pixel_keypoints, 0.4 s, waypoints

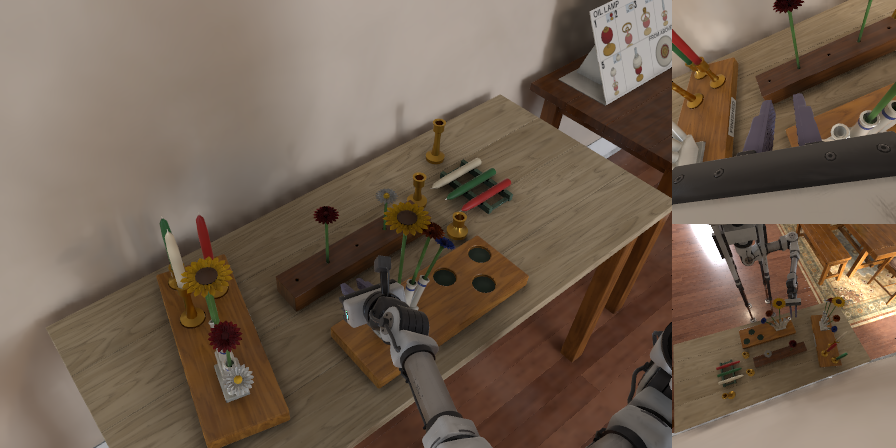R 34 124 1253, -35 -21 91, 92 -28 29, 22. Base. Camera 1202, -1 -70 -72

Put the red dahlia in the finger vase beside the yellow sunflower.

R509596576480575570498566569 B500500500
